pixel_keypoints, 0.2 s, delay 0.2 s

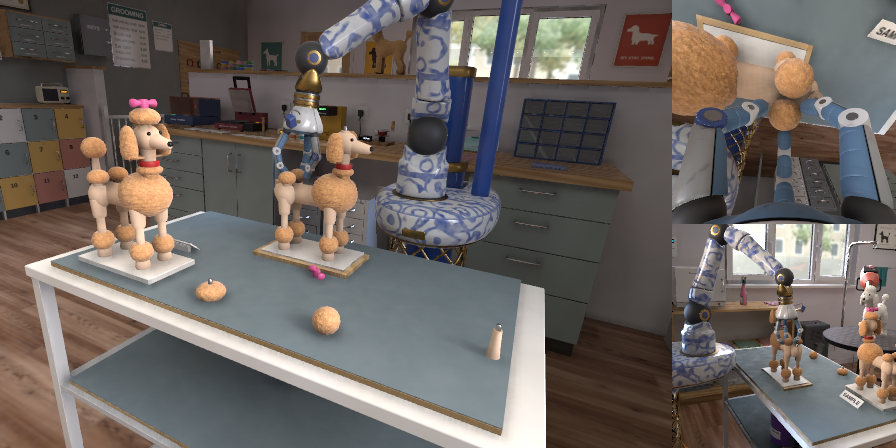R -90 -126 945, -14 96 26, -71 -28 64, 43, tips 0 -29 146, 26 15 146, -24 15 146. Base. Camera 385, 5 -95 -31

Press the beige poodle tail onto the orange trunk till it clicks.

R468333494471415491452408496t500498501i501500501m498500500 B500500500
